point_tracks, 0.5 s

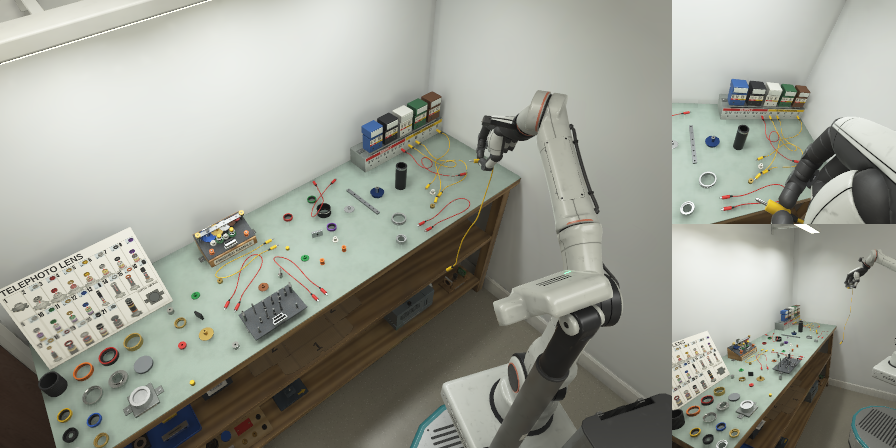R 410 -172 1253, -16 68 72, 6 -72 69, 0, tips 25 54 155, 26 80 156, 10 64 89, -15 61 79, -31 59 72. Base. Camera 2110, -7 -69 -72
0: (497.9, 126.8, 1.167)
1: (480.6, 164.3, 1.247)
2: (479.4, 159.9, 1.260)
3: (0.025, 0.054, 0.155)
4: (0.026, 0.080, 0.156)
5: (0.010, 0.064, 0.089)
6: (-0.015, 0.061, 0.079)
7: (-0.031, 0.059, 0.072)
base: (0.000, 0.000, 0.000)

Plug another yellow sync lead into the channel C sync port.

0: (501.6, 110.7, 1.133)
1: (483.5, 150.4, 1.212)
2: (482.2, 146.0, 1.226)
3: (0.026, 0.058, 0.153)
4: (0.027, 0.075, 0.154)
6: (-0.014, 0.061, 0.079)
7: (-0.030, 0.059, 0.073)
